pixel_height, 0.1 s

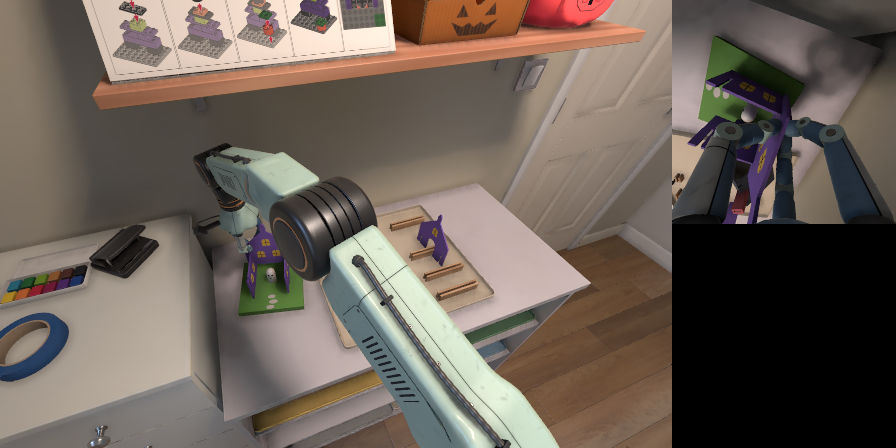R -227 592 521, 4 100 4, -9 -3 100, 0, tips 0 -10 143, 5 4 142, -5 4 142. Base. Camera 710, 0 70 71, 100 0 0

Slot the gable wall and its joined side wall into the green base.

R249244118499500500516t500519488i477487481m523487481 B500500500
